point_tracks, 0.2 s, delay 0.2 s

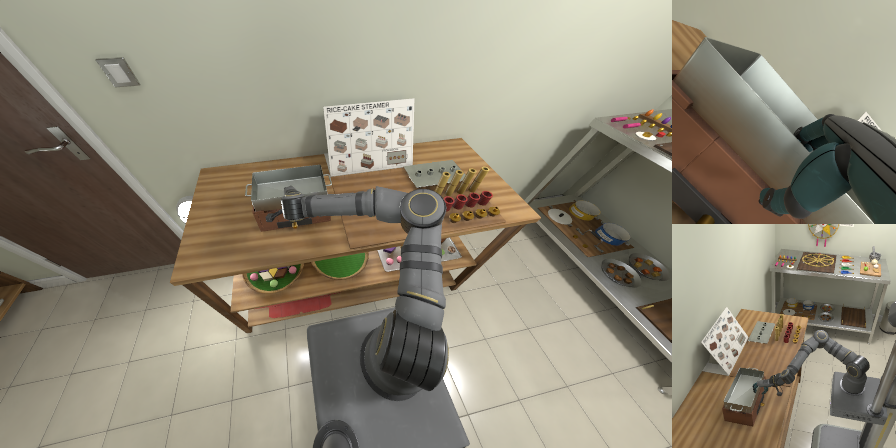R -157 -72 798, -7 36 93, -22 -91 34, 30, tips 10 18 104, 18 61 105, 4 61 106. Base. Camera 712, 0 -62 -79
0: (286.5, 185.4, 0.686)
1: (292.0, 209.1, 0.790)
2: (289.9, 196.8, 0.806)
3: (0.010, 0.018, 0.104)
4: (0.018, 0.061, 0.105)
5: (0.004, 0.061, 0.106)
base: (0.000, 0.000, 0.000)

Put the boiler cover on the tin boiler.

0: (285.0, 174.7, 0.655)
1: (291.0, 200.9, 0.758)
2: (288.8, 188.1, 0.775)
